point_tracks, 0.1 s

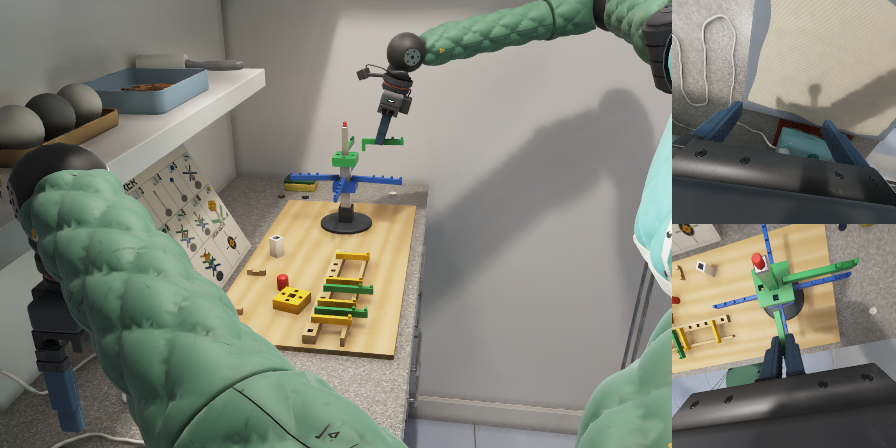R 106 -204 1477, -25 87 42, 17 -39 91, 7. L -243 162 641, 2 92 40, -14 39 -91, 110. Base. Camera 642, -2 -92 -40
0: (393.8, 89.4, 1.426)
1: (378.7, 139.2, 1.465)
2: (379.9, 136.2, 1.489)
10: (79.6, 276.5, 0.593)
11: (67.9, 421.6, 0.582)
12: (128.5, 342.9, 0.700)
base: (0.000, 0.000, 0.000)

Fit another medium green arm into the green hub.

0: (393.4, 90.4, 1.426)
1: (378.4, 139.7, 1.468)
2: (379.3, 137.5, 1.486)
10: (79.6, 276.4, 0.593)
11: (68.0, 421.7, 0.581)
12: (128.6, 342.7, 0.699)
